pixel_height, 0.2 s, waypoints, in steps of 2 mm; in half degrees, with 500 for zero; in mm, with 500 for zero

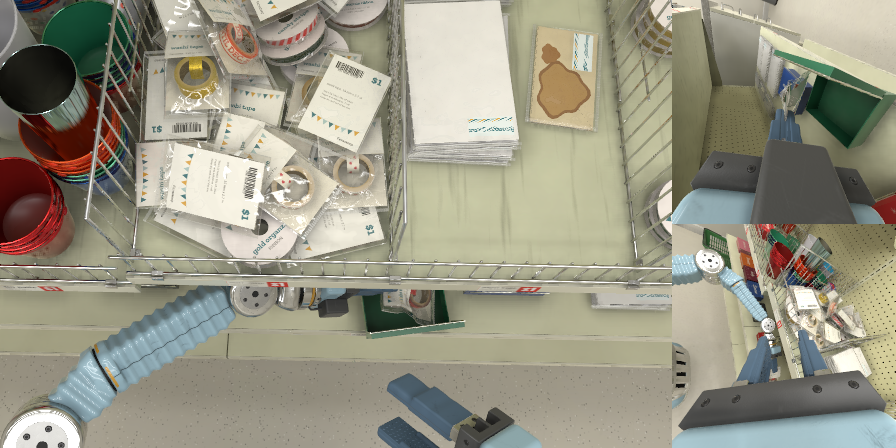R 61 655 34, -66 49 58, 15 -67 73, 40. L 81 1051 244, 91 41 12, -40 91 -6, 2. Camera 1733, 0 95 31, 100 0 0

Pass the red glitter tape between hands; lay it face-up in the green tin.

R401410539500500500500 L387284337504494501502
